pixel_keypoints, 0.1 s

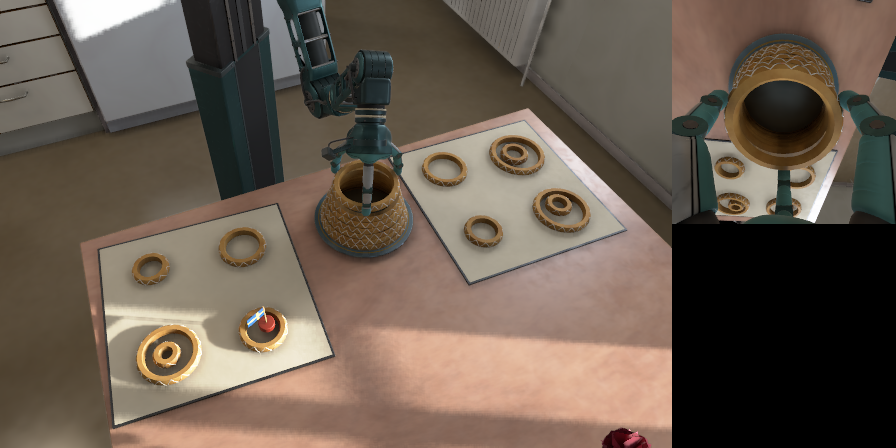R 65 -91 1130, 0 63 78, 4 -78 63, 138, tips 0 -78 154, 66 38 154, -67 38 153. Base. Camera 948, 0 -63 -78

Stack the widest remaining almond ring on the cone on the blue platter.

R531379510528479514528407505t499508502i487494503m513490503 B500500500
